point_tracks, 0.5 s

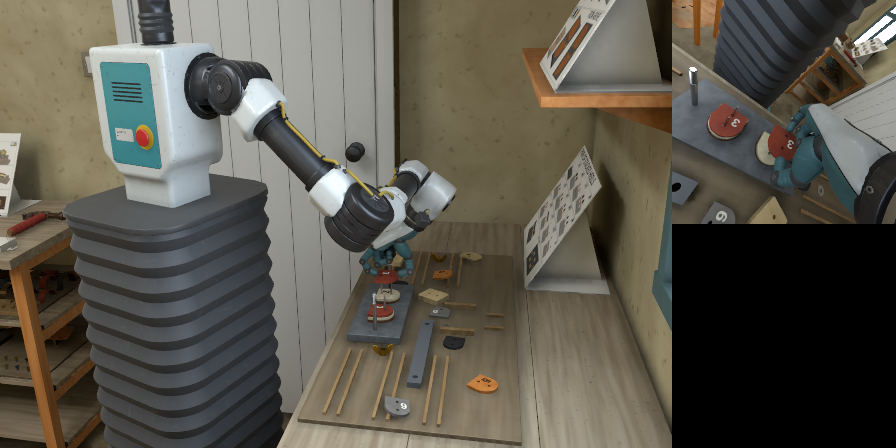R 118 121 1499, 4 95 32, -98 -3 22, 28, tips 16 18 107, 16 77 108, 6 46 63, -10 43 56, -22 42 51. Base. Camera 1486, -4 -95 -32
0: (386.2, 226.4, 1.461)
1: (397.8, 277.2, 1.494)
2: (376.6, 276.2, 1.505)
3: (0.016, 0.018, 0.107)
4: (0.016, 0.077, 0.108)
5: (0.006, 0.046, 0.063)
6: (-0.010, 0.043, 0.056)
7: (-0.022, 0.042, 0.051)
base: (0.000, 0.000, 0.000)

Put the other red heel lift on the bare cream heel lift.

0: (386.3, 233.9, 1.467)
1: (394.7, 284.2, 1.502)
2: (379.9, 283.4, 1.509)
3: (0.016, 0.022, 0.106)
4: (0.017, 0.071, 0.107)
5: (0.006, 0.045, 0.064)
6: (-0.011, 0.042, 0.056)
7: (-0.021, 0.041, 0.051)
